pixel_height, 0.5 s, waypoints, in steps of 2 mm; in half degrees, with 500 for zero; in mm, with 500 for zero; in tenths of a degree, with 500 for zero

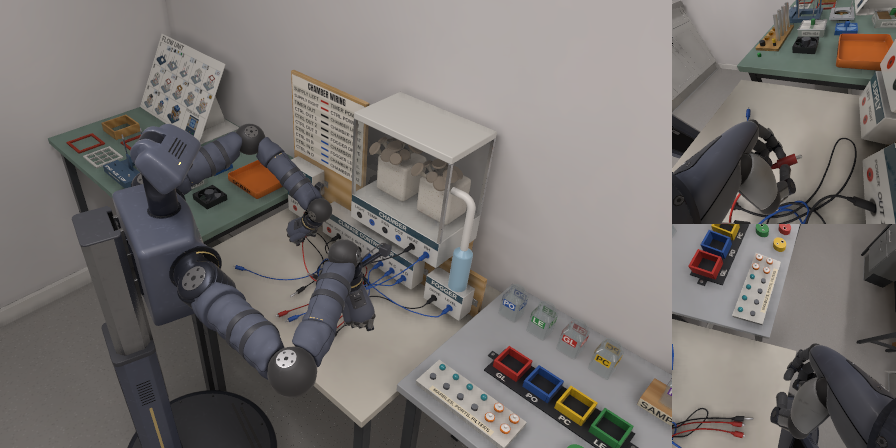R 67 1074 1028, -8 85 51, 42 50 -76, 9, tips 18 30 106, 18 64 108, 7 43 74, -10 40 66, -22 39 60. L -91 1216 1512, 25 89 39, 97 -20 -15, 2, tips 18 -35 106, 18 -57 108, 6 -45 62, -10 -43 56, -22 -42 51. Base. Camera 2133, 1 61 79, 100 -1 0

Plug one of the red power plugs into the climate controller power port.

R358313530500500499501t500501500i501499500m500501499r500500500l500501499 L316235431500565505498t503476483i505522483m500500499r500500500l501500499 B500500500
